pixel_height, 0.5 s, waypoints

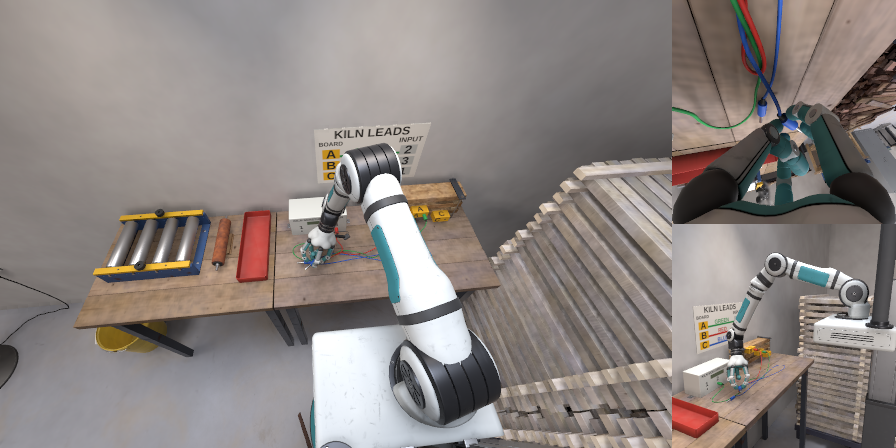R -80 915 503, -30 89 -35, -56 -46 -69, 43, tips 0 28 100, 14 -2 147, 18 24 146, -18 25 147, -10 0 144. Base. Camera 974, 0 81 59, 100 0 0

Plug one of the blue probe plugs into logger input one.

R312255071496542513499t500499499i486502492m500500500r500500500l511499494 B500500500
